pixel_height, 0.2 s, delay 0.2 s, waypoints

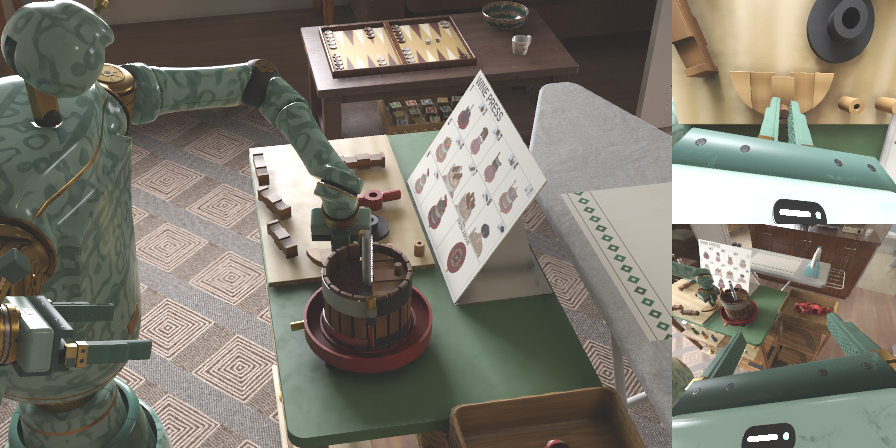R -263 721 779, 82 38 43, 54 -26 -80, 110. L -16 1131 1430, 1 95 31, 100 0 -4, 12. Base. Camera 1172, -2 60 80, 100 3 0

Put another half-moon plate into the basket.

R120329451 L342240071500500501488
